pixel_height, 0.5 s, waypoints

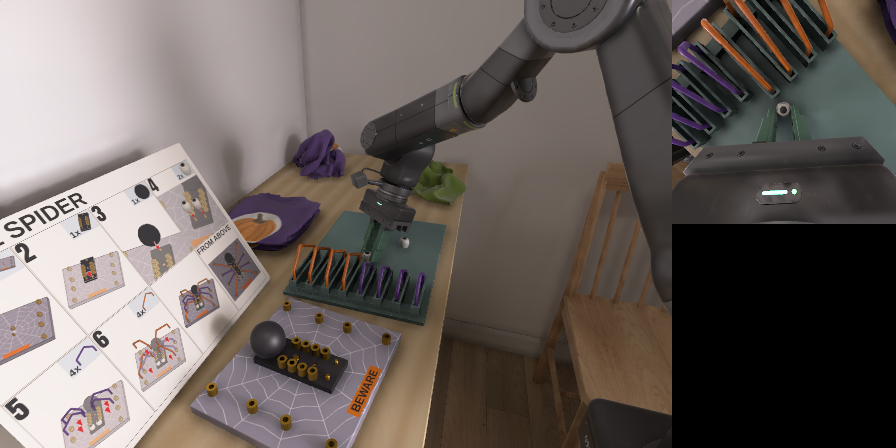R 62 435 663, -32 93 -19, -51 0 86, 20. Base. Camera 459, -1 48 88, 100 2 0

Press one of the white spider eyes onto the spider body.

R370218107506504499488 B500500500
